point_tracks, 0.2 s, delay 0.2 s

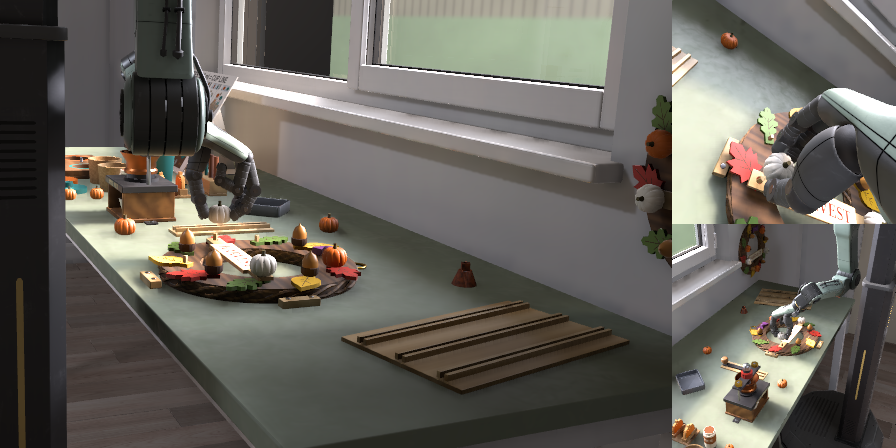R -194 -26 1521, -5 98 20, 96 -1 28, 30, tips 20 29 149, 31 78 150, 8 78 150, -13 51 68. Base. Camera 380, 5 -98 -20
0: (221.6, 136.7, 1.497)
1: (204.9, 207.8, 1.514)
2: (234.6, 207.7, 1.528)
3: (0.020, 0.029, 0.149)
4: (0.031, 0.078, 0.150)
5: (0.008, 0.078, 0.150)
6: (-0.013, 0.051, 0.068)
base: (0.000, 0.000, 0.000)

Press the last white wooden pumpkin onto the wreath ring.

0: (216.2, 140.9, 1.501)
1: (204.1, 211.7, 1.520)
2: (225.1, 211.6, 1.530)
3: (0.022, 0.049, 0.144)
4: (0.029, 0.067, 0.147)
5: (0.008, 0.069, 0.147)
